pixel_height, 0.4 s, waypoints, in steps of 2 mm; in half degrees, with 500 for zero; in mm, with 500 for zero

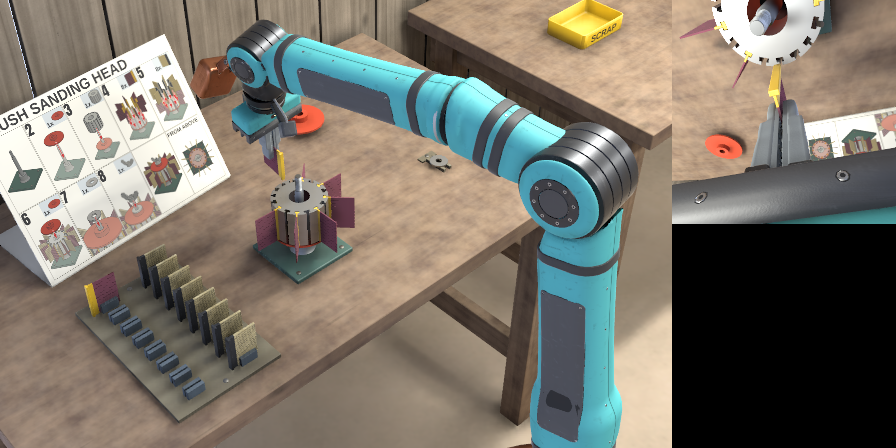R -139 1031 1399, -1 98 22, -76 13 -64, 1. Camera 2025, -2 65 76, 100 3 0

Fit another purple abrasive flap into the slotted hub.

R269155489490498500499
